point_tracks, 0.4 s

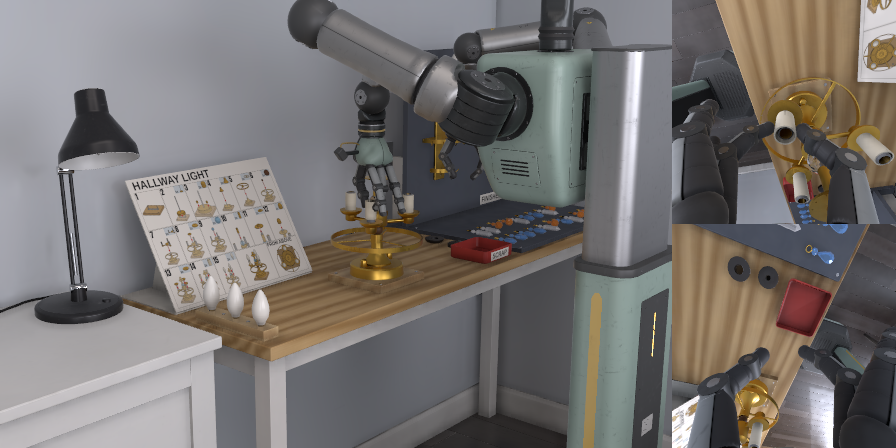R 319 -127 2397, 1 97 23, 95 6 -32, 33, tips 0 -26 145, 23 103 129, 0 24 146, -23 100 132. L 77 -48 2111, 0 97 23, -53 -20 83, 23, tips 0 22 145, 23 -79 144, 0 -18 146, -23 -84 143. Base. Camera 630, 0 -97 -23
0: (463.5, 124.2, 2.370)
1: (452.1, 171.6, 2.406)
2: (473.0, 172.6, 2.389)
3: (0.000, -0.026, 0.145)
4: (0.023, 0.103, 0.129)
5: (0.000, 0.024, 0.146)
6: (-0.023, 0.100, 0.132)
10: (370.5, 147.3, 2.083)
11: (364.7, 199.6, 2.129)
12: (375.5, 203.0, 2.094)
13: (0.000, 0.022, 0.145)
14: (0.023, -0.079, 0.144)
15: (0.000, -0.018, 0.146)
16: (-0.023, -0.084, 0.143)
base: (0.000, 0.000, 0.000)

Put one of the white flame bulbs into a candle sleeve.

0: (463.6, 124.2, 2.370)
1: (452.2, 171.5, 2.406)
2: (473.1, 172.5, 2.389)
5: (0.000, 0.025, 0.146)
6: (-0.023, 0.102, 0.129)
10: (357.2, 136.2, 2.049)
11: (347.3, 189.0, 2.100)
12: (366.4, 193.4, 2.056)
13: (0.000, 0.031, 0.145)
14: (0.023, -0.094, 0.136)
15: (0.000, -0.029, 0.146)
16: (-0.023, -0.091, 0.138)
